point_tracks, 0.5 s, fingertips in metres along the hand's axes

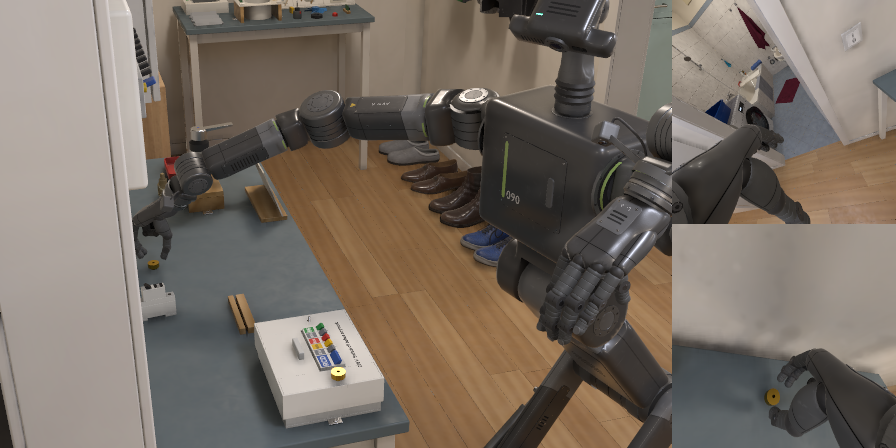R -406 63 1981, 0 89 45, -97 -11 21, 36, tips 15 22 124, 23 73 125, 6 72 125, -10 40 66, -21 39 60. L 285 97 1018, 0 89 45, 85 -23 46, 96, tips 15 12 123, 21 -106 124, 4 -106 125, -13 -107 122, -28 -104 102. Base. Camera 991, 1 -89 -45
0: (146.8, 202.7, 1.926)
1: (163.6, 253.0, 1.975)
2: (140.2, 250.1, 1.986)
3 thumb: (0.015, 0.022, 0.124)
4 index: (0.023, 0.073, 0.125)
5 middle: (0.006, 0.072, 0.125)
6 ring: (-0.010, 0.040, 0.066)
7 little: (-0.021, 0.039, 0.060)
10: (600.0, 214.1, 0.964)
11: (621.3, 294.7, 1.045)
12: (547.5, 322.9, 0.991)
13 thumb: (0.015, 0.012, 0.123)
14 index: (0.021, -0.106, 0.124)
15 middle: (0.004, -0.106, 0.125)
16 ring: (-0.013, -0.107, 0.122)
17 little: (-0.028, -0.104, 0.102)
base: (0.000, 0.000, 0.000)

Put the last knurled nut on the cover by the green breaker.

0: (147.6, 213.5, 1.937)
1: (164.2, 263.3, 1.986)
2: (140.8, 260.3, 1.997)
5 middle: (0.007, 0.073, 0.125)
10: (599.7, 214.3, 0.964)
11: (620.9, 294.7, 1.045)
12: (547.1, 323.0, 0.991)
